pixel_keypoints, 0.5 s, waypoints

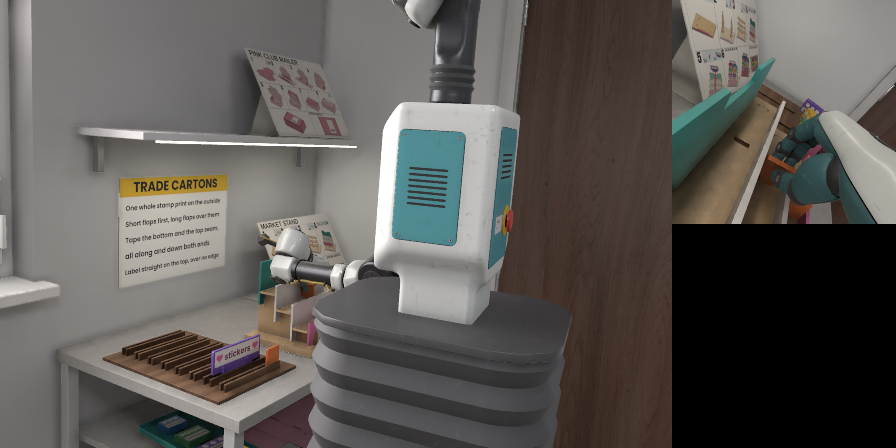R -80 174 1713, -4 87 50, 47 -42 78, 1, tips 15 43 123, 24 59 125, 6 59 125, -11 43 56, -22 41 51. Base. Camera 575, 6 -99 -15

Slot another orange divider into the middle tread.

R476533514470593505473590502t500512495i498494498m500494497r500500500l500500500 B500500500
